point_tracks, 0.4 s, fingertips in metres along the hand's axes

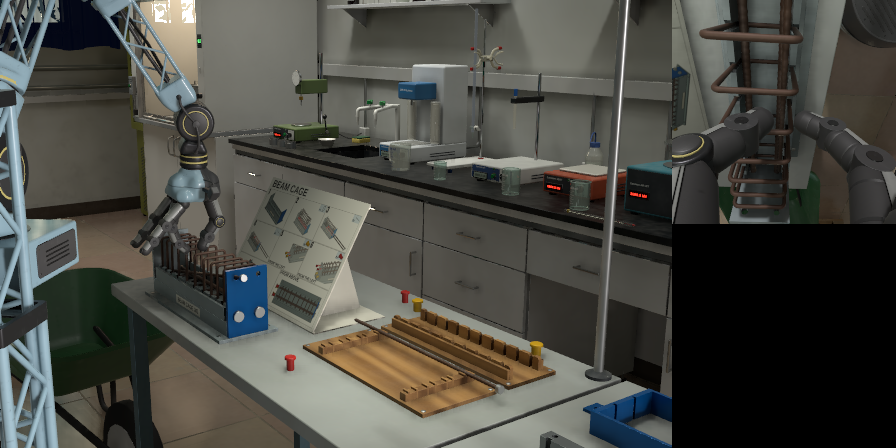R -318 43 1864, -5 96 29, -83 12 -54, 18, tips 0 -21 175, 30 124 157, 0 19 178, -30 122 159. Base. Camera 621, 0 -97 -23
0: (192.7, 190.3, 1.829)
1: (200.4, 241.1, 1.874)
2: (184.9, 243.4, 1.854)
3 thumb: (0.000, -0.021, 0.175)
4 index: (0.030, 0.124, 0.157)
5 middle: (0.000, 0.019, 0.178)
6 ring: (-0.030, 0.122, 0.159)
base: (0.000, 0.000, 0.000)

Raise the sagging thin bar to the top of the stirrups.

0: (191.6, 211.3, 1.848)
1: (201.0, 262.2, 1.886)
2: (185.7, 264.6, 1.866)
4 index: (0.030, 0.125, 0.157)
5 middle: (0.000, 0.020, 0.178)
6 ring: (-0.030, 0.126, 0.156)
